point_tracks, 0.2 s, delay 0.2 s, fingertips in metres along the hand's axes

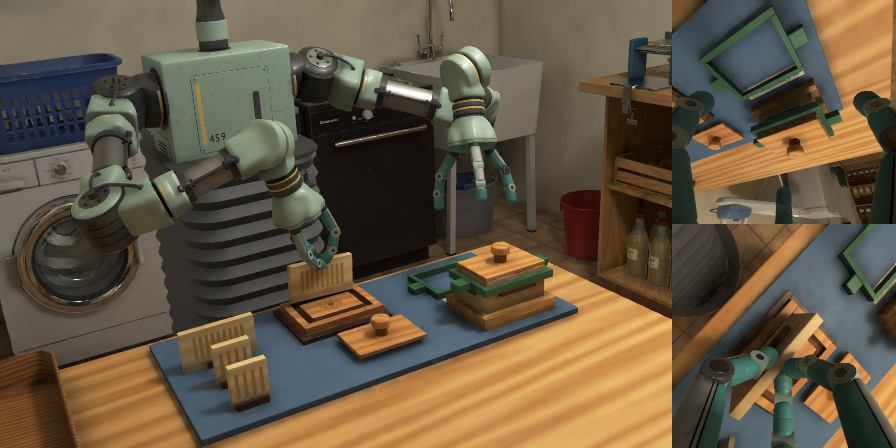R -25 61 1304, 38 81 45, 65 11 -75, 6, tips 0 -15 147, 2 7 142, -10 5 145. L 260 -48 1351, 8 99 -6, 90 -5 42, 140, tips 0 78 147, 67 -39 147, -68 -39 147. Base. Camera 622, -8 -93 -35
0: (293.6, 201.9, 1.250)
1: (316.2, 256.3, 1.314)
2: (325.7, 258.4, 1.294)
3 thumb: (0.000, -0.015, 0.147)
4 index: (0.002, 0.007, 0.142)
5 middle: (-0.010, 0.005, 0.145)
10: (469.9, 132.7, 1.358)
11: (510.6, 195.6, 1.385)
12: (439.4, 198.4, 1.317)
13 thumb: (0.000, 0.078, 0.147)
14 index: (0.067, -0.039, 0.147)
15 middle: (-0.068, -0.039, 0.147)
base: (0.000, 0.000, 0.000)

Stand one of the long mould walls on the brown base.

0: (294.6, 207.0, 1.253)
1: (317.7, 260.6, 1.317)
2: (326.9, 262.8, 1.297)
3 thumb: (0.000, 0.010, 0.132)
4 index: (-0.004, -0.014, 0.131)
5 middle: (-0.003, -0.007, 0.139)
10: (469.9, 132.8, 1.358)
11: (510.7, 195.6, 1.385)
12: (439.5, 198.5, 1.317)
13 thumb: (0.000, 0.078, 0.146)
14 index: (0.067, -0.039, 0.146)
15 middle: (-0.067, -0.039, 0.146)
